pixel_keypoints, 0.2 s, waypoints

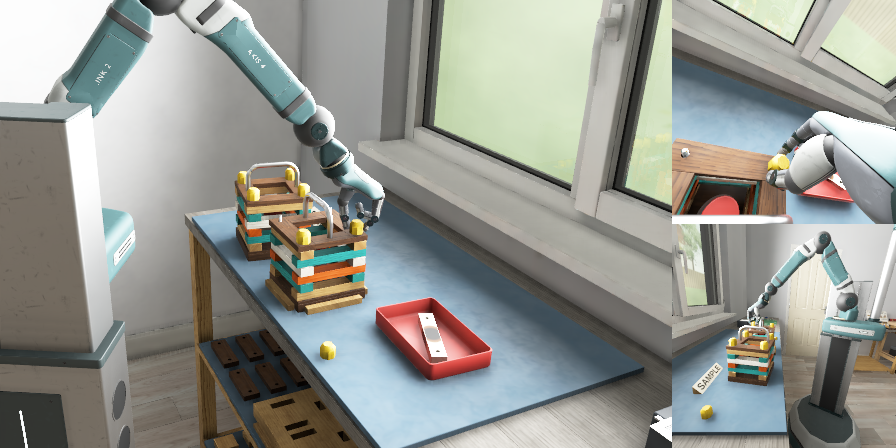R 43 0 1413, -14 83 53, 99 12 9, 11, tips 15 27 125, 16 64 125, 7 43 72. Base. Camera 714, 3 -92 -38

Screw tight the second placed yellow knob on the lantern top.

R530424495510497500530501498t500494500i499505500m500500502 B500500500
